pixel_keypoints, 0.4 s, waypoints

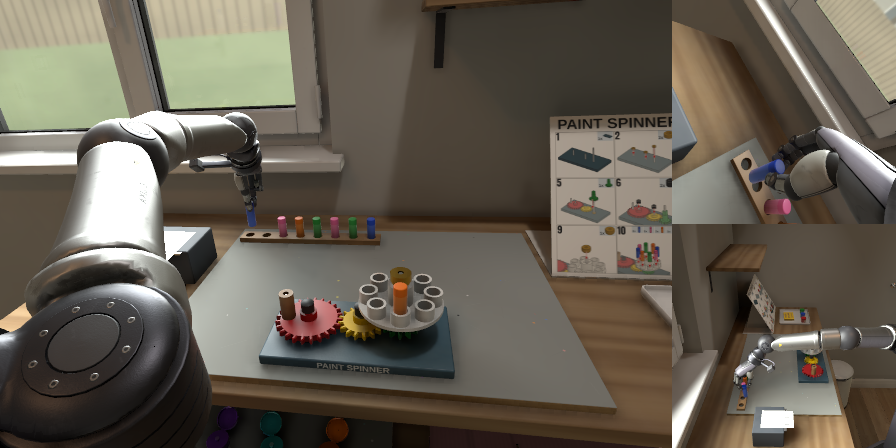R -188 -44 884, 6 90 43, -10 -42 90, 12, tips 13 28 105, 20 53 105, 5 51 106, -8 35 49. Base. Camera 435, -6 -90 -43

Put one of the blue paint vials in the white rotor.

R438374294446476311446469303t501507498i499496499m500496499r500500500
